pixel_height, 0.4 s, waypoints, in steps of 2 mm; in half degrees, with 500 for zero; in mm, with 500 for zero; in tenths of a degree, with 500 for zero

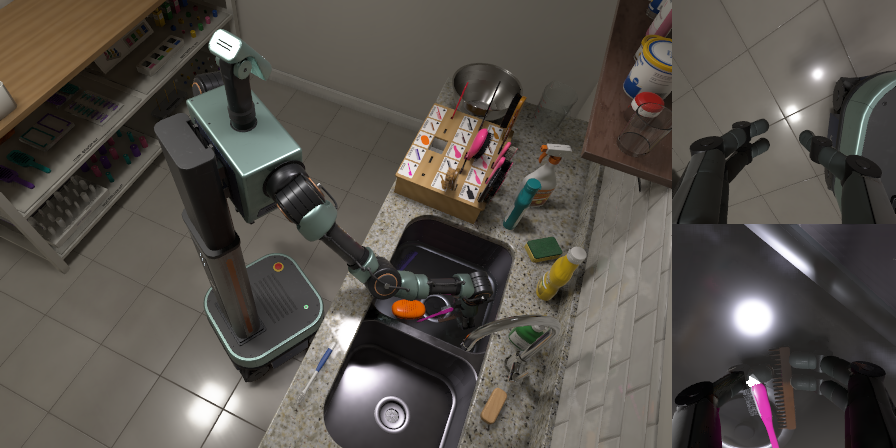R 472 1491 617, 0 100 0, 22 0 -97, 14, tips 0 -19 130, 12 13 131, -12 13 131. L -336 1807 1216, -1 99 15, 54 13 -83, 32, tips 0 25 145, 12 -24 147, -12 -23 146. Base. Camera 2193, 3 84 55, 100 -4 0

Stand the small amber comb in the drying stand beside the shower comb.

R458315352500500500486t500510495i500492496m500492496 L247216193500500500501t500500500i500501500m500499500 B500500500
